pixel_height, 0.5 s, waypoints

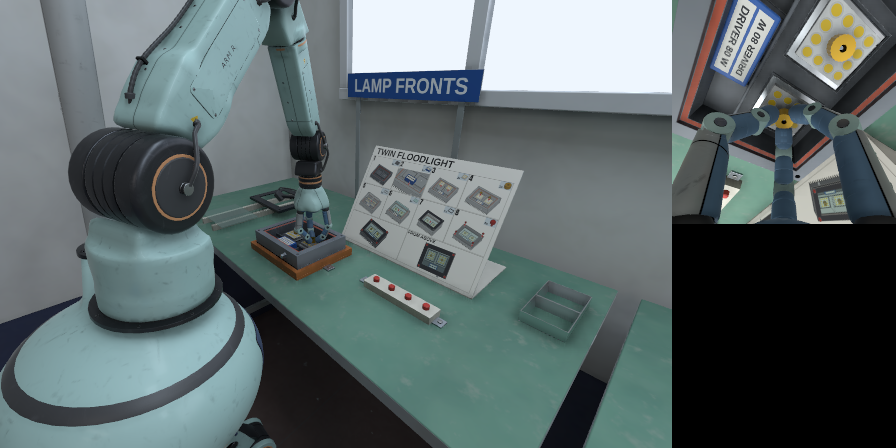R -68 396 784, 0 100 1, 70 -1 71, 12, tips 0 -14 146, 12 7 146, -12 7 146. Base. Camera 450, 0 41 91, 100 1 0

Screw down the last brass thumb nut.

R312236055500619500488t500514492i481489488m519490488
